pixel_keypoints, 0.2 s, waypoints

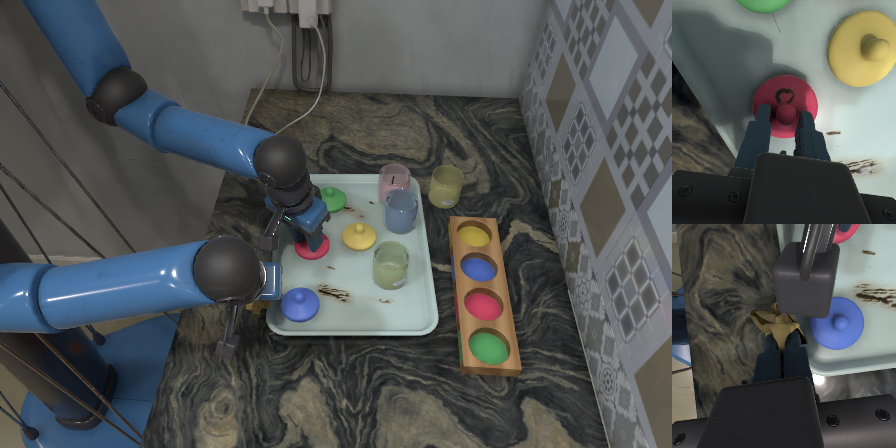R -123 103 812, 0 23 97, 100 -1 0, 7. L -51 26 933, 13 52 85, 82 43 -39, 26. Base. Camera 752, -1 -66 -75

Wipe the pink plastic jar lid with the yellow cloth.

R408581500411597500431596500 L458465500476523505467517495 B500500500
